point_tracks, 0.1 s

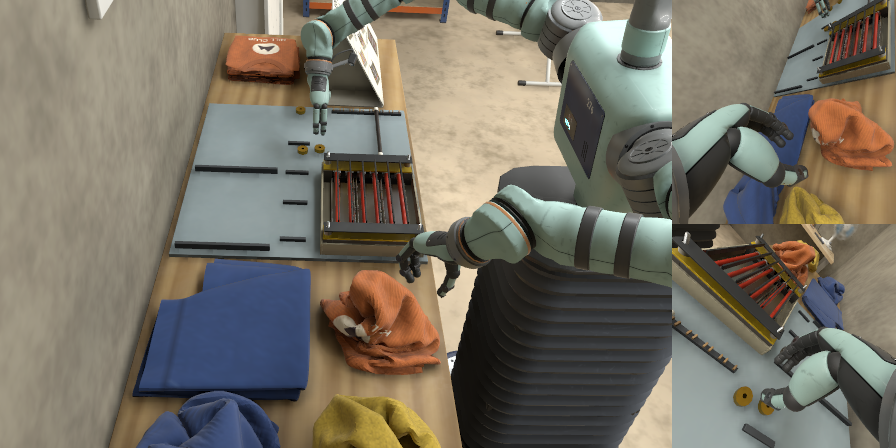R -36 -231 1536, -4 75 65, -7 65 -76, 33, tips 13 16 104, 20 62 106, 5 62 105. L 131 82 939, -5 75 66, 77 45 -45, 35, tips 13 -15 105, 20 -62 106, 5 -63 106. Base. Camera 927, 5 -75 -66
0: (321.1, 77.8, 1.458)
1: (320.6, 118.0, 1.556)
2: (318.6, 130.2, 1.516)
3: (0.013, 0.016, 0.104)
4: (0.020, 0.062, 0.106)
5: (0.005, 0.062, 0.105)
10: (439.5, 217.1, 0.860)
11: (442.9, 290.1, 0.926)
12: (410.9, 271.4, 0.951)
13: (0.013, -0.015, 0.105)
14: (0.020, -0.062, 0.106)
15: (0.005, -0.063, 0.106)
base: (0.000, 0.000, 0.000)

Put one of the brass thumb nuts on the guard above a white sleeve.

0: (317.9, 81.4, 1.471)
1: (316.9, 121.0, 1.570)
2: (316.4, 133.3, 1.530)
3: (0.013, 0.017, 0.104)
4: (0.020, 0.063, 0.106)
10: (439.4, 217.3, 0.860)
11: (443.1, 290.4, 0.927)
12: (410.8, 271.5, 0.952)
